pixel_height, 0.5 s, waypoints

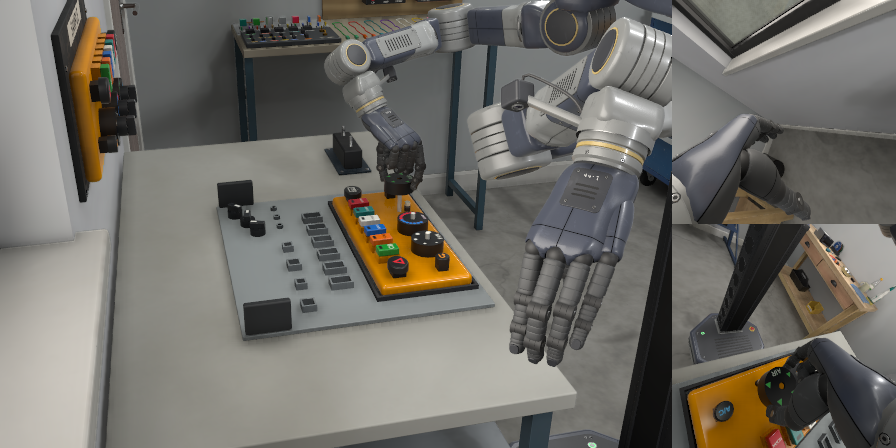R 114 575 1344, -1 100 -1, 79 0 -61, 33, tips 15 14 124, 15 78 125, 7 45 63, -10 42 56, -22 42 51. L 192 390 599, 0 100 0, 58 0 82, 96, tips 15 12 123, 21 -106 124, 4 -106 125, -13 -107 122, -28 -104 102. Base. Camera 673, 0 45 90, 100 1 0

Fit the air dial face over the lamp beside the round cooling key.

R398188078500500500484t501521497i502479496m500499500r500500500l500500500 L549312282 B500500500
